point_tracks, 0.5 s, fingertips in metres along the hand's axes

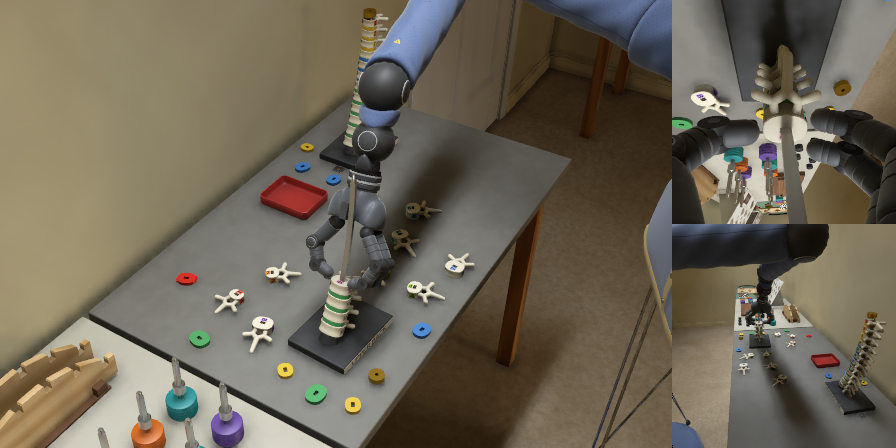R 10 106 1551, -21 96 18, 82 28 -50, 43, tips 0 -33 158, 15 32 160, -15 32 160. Base. Camera 1183, 0 -78 -62
0: (354.7, 217.9, 1.529)
1: (326.2, 276.0, 1.566)
2: (354.8, 286.8, 1.535)
3 thumb: (0.000, -0.033, 0.158)
4 index: (0.015, 0.032, 0.160)
5 middle: (-0.015, 0.032, 0.160)
base: (0.000, 0.000, 0.000)

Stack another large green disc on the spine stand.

0: (405.3, 225.3, 1.509)
1: (371.9, 274.4, 1.572)
2: (391.5, 292.9, 1.525)
3 thumb: (0.000, -0.034, 0.159)
4 index: (0.015, 0.033, 0.160)
5 middle: (-0.015, 0.033, 0.160)
base: (0.000, 0.000, 0.001)
